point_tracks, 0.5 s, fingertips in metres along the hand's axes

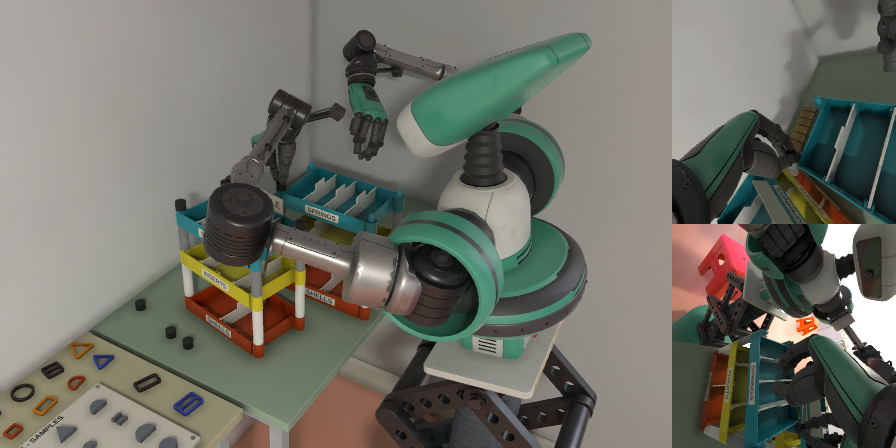R 55 -155 1489, -29 90 34, 47 44 -76, 16, tips 15 31 124, 24 63 126, 6 62 126, -10 41 66, -22 39 60. L -115 -100 1461, -4 84 54, 36 52 -77, 2, tips 15 -37 125, 23 -55 126, 6 -54 123, -10 -40 66, -22 -39 60. Base. Camera 978, 3 -84 -53
0: (378.6, 95.6, 1.449)
1: (356.7, 146.8, 1.503)
2: (365.3, 152.9, 1.475)
3 thumb: (0.015, 0.031, 0.124)
4 index: (0.024, 0.063, 0.126)
5 middle: (0.006, 0.062, 0.126)
6 ring: (-0.010, 0.041, 0.066)
7 little: (-0.022, 0.039, 0.060)
10: (279.6, 121.8, 1.396)
11: (281.5, 177.3, 1.452)
12: (278.2, 172.3, 1.470)
13 thumb: (0.015, -0.037, 0.125)
14 index: (0.023, -0.055, 0.126)
15 middle: (0.006, -0.054, 0.123)
16 ring: (-0.010, -0.040, 0.066)
17 little: (-0.022, -0.039, 0.060)
base: (0.000, 0.000, 0.000)

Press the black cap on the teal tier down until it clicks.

0: (378.1, 90.2, 1.454)
1: (356.2, 141.0, 1.510)
2: (364.2, 147.2, 1.481)
7 little: (-0.021, 0.039, 0.060)
10: (278.7, 118.3, 1.394)
11: (283.0, 176.8, 1.440)
12: (276.3, 167.0, 1.476)
13 thumb: (0.015, -0.026, 0.123)
14 index: (0.023, -0.067, 0.126)
15 middle: (0.006, -0.077, 0.130)
17 little: (-0.021, -0.039, 0.059)
